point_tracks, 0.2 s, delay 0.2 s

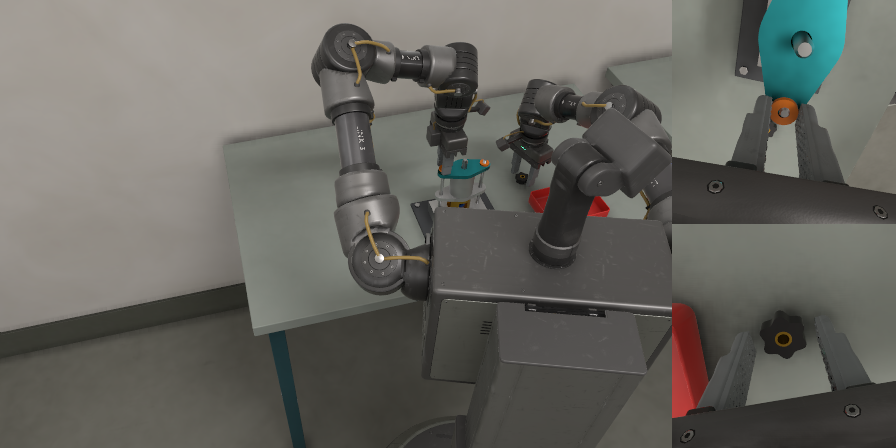R 492 -129 1633, 4 67 74, -52 -62 59, 48. L 249 -135 1428, 4 67 74, 23 72 -66, 21. Base. Camera 1172, -4 -67 -74
0: (530.9, 139.1, 1.544)
1: (531.0, 181.7, 1.613)
2: (513.1, 166.8, 1.653)
10: (448.4, 123.1, 1.338)
11: (446.2, 170.0, 1.414)
12: (440.2, 158.4, 1.441)
base: (0.000, 0.000, 0.000)

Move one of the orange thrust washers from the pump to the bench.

0: (525.2, 124.1, 1.475)
1: (523.6, 167.7, 1.549)
2: (508.9, 155.3, 1.581)
10: (433.6, 115.2, 1.334)
11: (431.7, 161.5, 1.413)
12: (427.1, 152.2, 1.434)
